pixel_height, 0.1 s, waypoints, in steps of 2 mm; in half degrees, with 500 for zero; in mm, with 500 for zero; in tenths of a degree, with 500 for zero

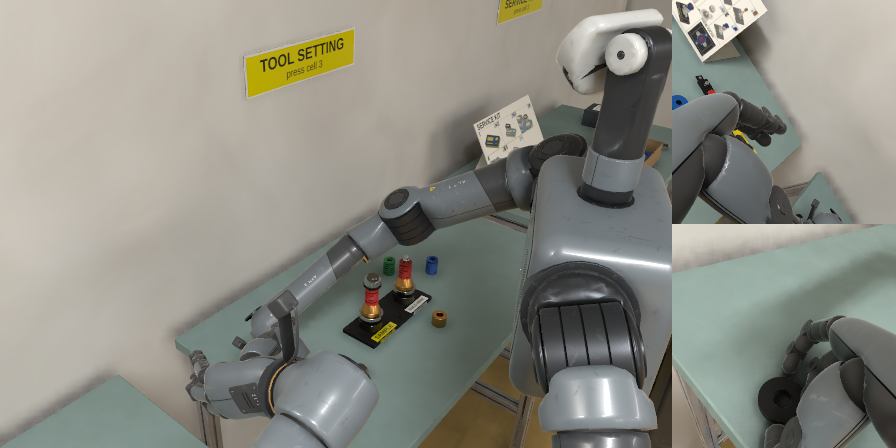R -154 955 988, -41 91 7, 25 4 97, 30, tips 17 14 108, 27 78 109, 6 44 75, -13 40 66. L -108 498 566, -3 30 95, 89 -42 16, 96, tips 17 13 122, 29 -106 123, 6 -107 125, -18 -107 121. Base. Camera 1807, 0 50 87, 100 -1 0

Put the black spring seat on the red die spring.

R260377424500501500501i500501501m500500499r500500500 L242345654 B501500500
